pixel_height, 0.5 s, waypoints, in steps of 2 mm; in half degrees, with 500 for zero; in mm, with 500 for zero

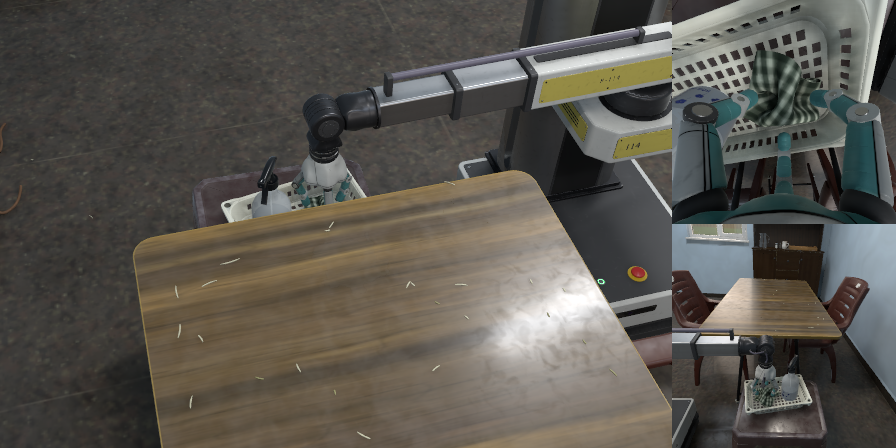R -11 1379 1327, 1 100 0, 94 -1 -33, 66, tips 0 -42 147, 35 21 147, -35 21 147. Camera 1935, 1 73 68, 100 -1 0

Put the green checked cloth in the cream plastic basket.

R324161342500500500499t500500500i500500500m500500500
